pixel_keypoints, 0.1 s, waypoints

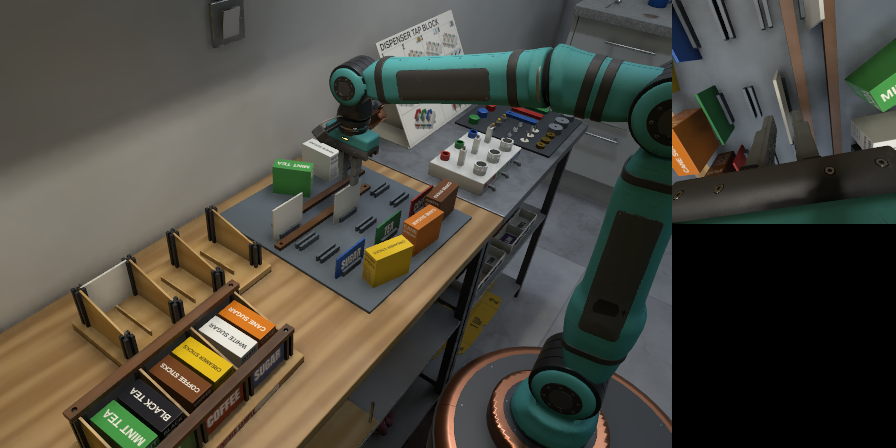R 28 -103 1212, -5 79 62, -77 -42 47, 20. Camera 780, 5 -79 -62

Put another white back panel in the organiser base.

R514374516
